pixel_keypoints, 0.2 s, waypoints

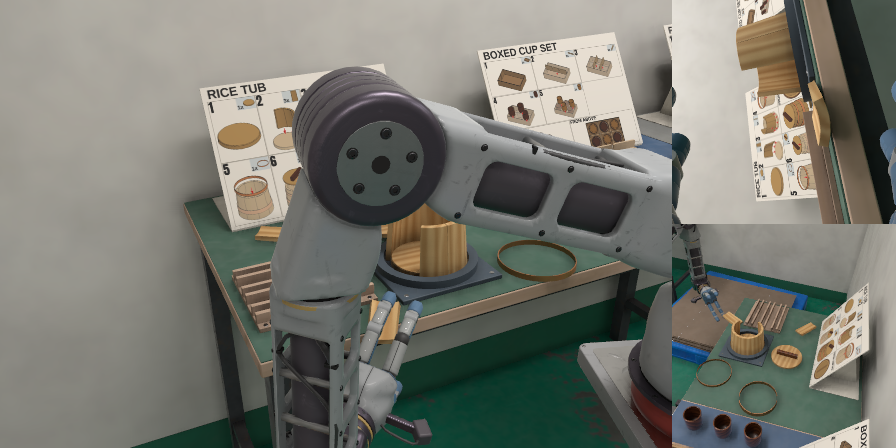R 77 169 862, 38 -44 81, -13 85 52, 126, tips 19 -72 147, 18 72 147, -18 72 147, -18 -72 147. Camera 562, -5 -90 -44

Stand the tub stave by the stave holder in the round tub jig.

R547775517557621530559745517t500500500i500500500m500500500r500500500
